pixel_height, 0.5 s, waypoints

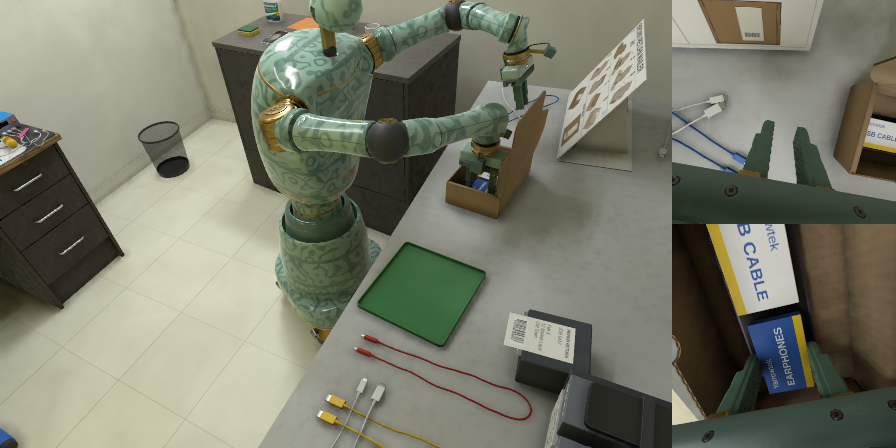R 303 783 979, 0 100 1, 80 1 -60, 48. L 468 670 1215, 21 96 -16, -61 0 -80, 22. Base. Camera 814, -7 66 75, 99 11 0

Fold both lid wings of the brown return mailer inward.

R479188029500500500515 L521102144 B500500500
